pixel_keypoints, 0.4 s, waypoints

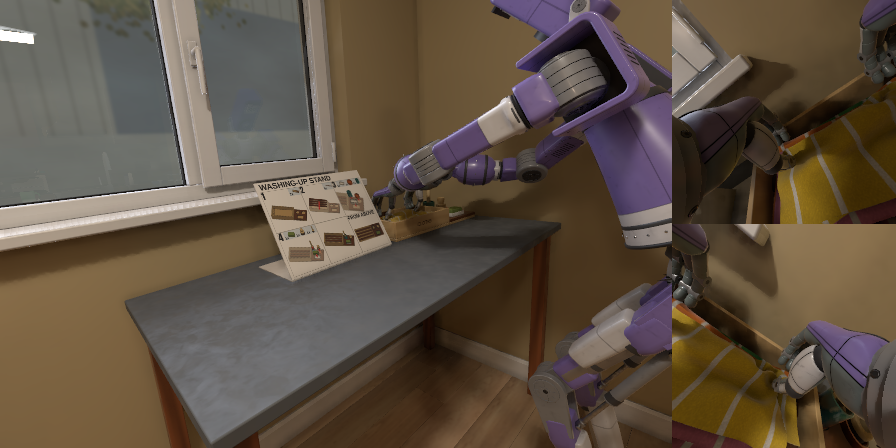R 326 -70 1394, -7 91 41, -61 -36 71, 24, tips 15 27 124, 21 67 125, 4 66 125, -12 67 121. L 187 -36 1293, -7 91 40, 61 36 -71, 25, tips 15 -27 124, 21 -67 125, 4 -67 126, -12 -67 122. Base. Camera 329, -8 -97 -21

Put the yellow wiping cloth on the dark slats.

R579432500579476496569470503t500500500i500500500m500500500r500500500 L550440500549486503543481496t500500499i500500500m500500500r500500500 B500500500
